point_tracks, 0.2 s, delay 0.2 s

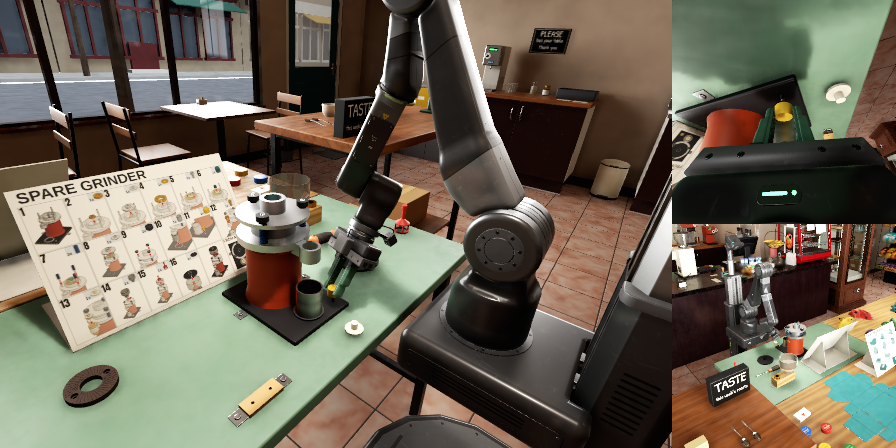R -4 137 791, -45 89 10, 58 37 -72, 25. Base. Camera 515, 5 -90 -43
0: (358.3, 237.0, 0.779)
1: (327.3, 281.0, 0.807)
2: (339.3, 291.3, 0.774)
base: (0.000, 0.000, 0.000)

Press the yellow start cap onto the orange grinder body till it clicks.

0: (358.2, 238.3, 0.782)
1: (330.5, 284.9, 0.800)
2: (335.9, 289.5, 0.786)
